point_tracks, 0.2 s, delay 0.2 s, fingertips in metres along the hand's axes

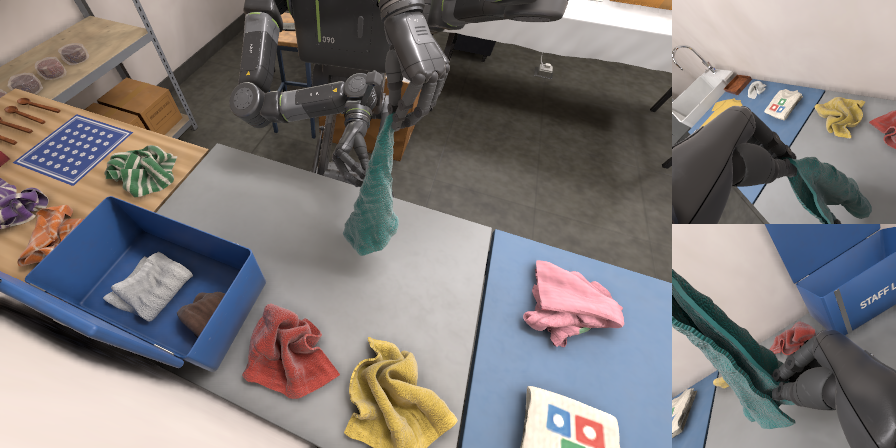R 68 -99 695, 48 87 -7, -85 44 -29, 0, tips 13 41 126, 26 49 125, 3 51 127, -13 47 122, -28 49 109. L 97 -166 496, -10 67 73, -53 -66 53, 0, tips 14 -40 126, 20 -53 126, 4 -51 127, -13 -47 122, -28 -49 109. Base. Camera 1514, 0 -54 -84
0: (339.5, 132.1, 0.704)
1: (369.3, 176.5, 0.698)
2: (361.9, 180.1, 0.692)
3 thumb: (0.013, 0.041, 0.126)
4 index: (0.026, 0.049, 0.125)
5 middle: (0.003, 0.051, 0.127)
6 ring: (-0.013, 0.047, 0.122)
7 little: (-0.028, 0.049, 0.109)
10: (418.5, 33.6, 0.408)
11: (392.2, 115.2, 0.501)
12: (400.3, 121.3, 0.491)
13 thumb: (0.014, -0.040, 0.126)
14 index: (0.020, -0.053, 0.126)
15 middle: (0.004, -0.051, 0.127)
16 ring: (-0.013, -0.047, 0.122)
17 little: (-0.028, -0.049, 0.109)
base: (0.000, 0.000, 0.000)

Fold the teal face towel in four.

0: (331.2, 120.6, 0.675)
1: (360.9, 168.3, 0.686)
2: (353.9, 171.9, 0.678)
3 thumb: (0.018, 0.070, 0.114)
4 index: (0.020, 0.036, 0.120)
5 middle: (0.005, 0.041, 0.123)
10: (428.8, 33.1, 0.404)
11: (401.1, 115.1, 0.498)
12: (408.0, 121.7, 0.487)
13 thumb: (0.018, -0.069, 0.115)
14 index: (0.019, -0.035, 0.119)
15 middle: (0.005, -0.042, 0.122)
16 ring: (-0.013, -0.048, 0.122)
